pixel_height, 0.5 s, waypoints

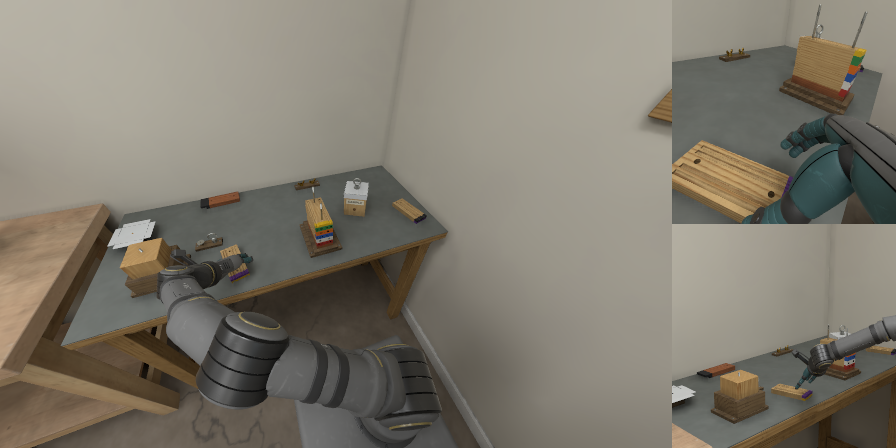R -319 576 418, -30 82 49, 85 0 53, 72, tips 13 -3 104, 18 81 105, 4 82 105. Base. Camera 631, 0 69 72, 100 0 0

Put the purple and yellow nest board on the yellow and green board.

R235268016500497500499t500499500i500500500m500500500 B500500500
